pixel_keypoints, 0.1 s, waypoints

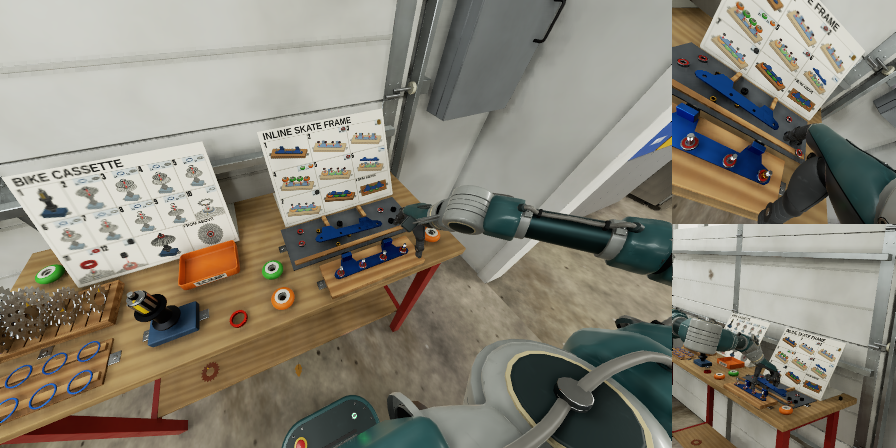R 198 34 616, 1 67 74, -27 -71 65, 96, tips 15 -12 123, 24 106 124, 7 106 125, -10 40 66, -21 39 59. Base. Head -23 48. Camera 567, 0 -67 -74

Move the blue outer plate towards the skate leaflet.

R583466493581538498562495490t500510502i500492501m500496500r500500500l500500500 B500500500 E501500
